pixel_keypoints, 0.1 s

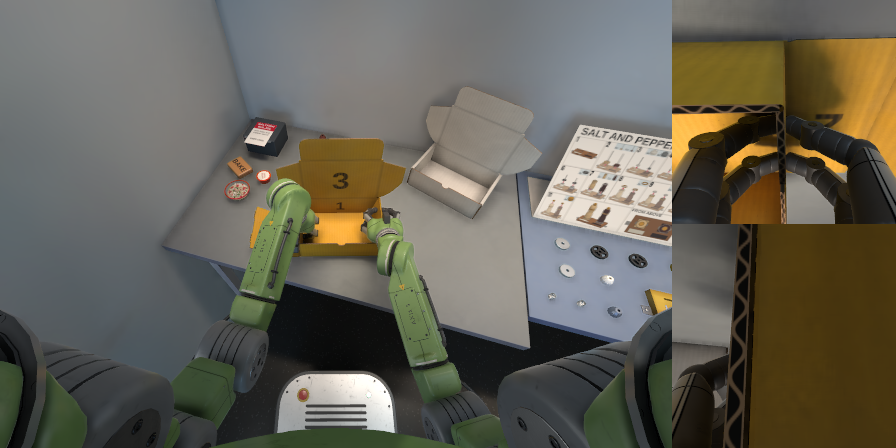R 125 -23 838, -1 -39 92, -100 2 0, 15, tips 17 -13 143, 18 18 144, -18 9 145, -18 -13 143. L -101 18 847, 0 27 96, -100 -3 1, 0, tips 18 6 142, 18 -8 142, -18 -7 140, -18 7 140. Base. Head 0 57. Camera 737, 0 -55 -84

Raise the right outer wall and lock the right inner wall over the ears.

R547519529544495526537494526t501512495i500477490m500474485r500520491 L460496518462514515469514515t500495499i500515494m500512494r500488494 B500500500
